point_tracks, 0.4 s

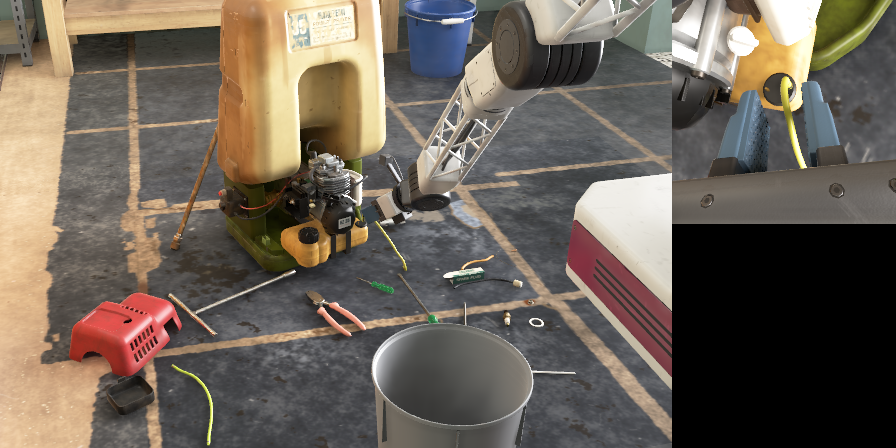R 90 -27 1932, -62 31 72, 64 -33 70, 27. Camera 1047, 0 -88 -48
0: (407.0, 194.8, 1.846)
1: (366.6, 214.9, 1.916)
2: (378.6, 208.6, 1.949)

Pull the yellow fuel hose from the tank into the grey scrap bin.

0: (403.2, 199.5, 1.858)
1: (366.6, 217.1, 1.937)
2: (371.7, 214.4, 1.951)
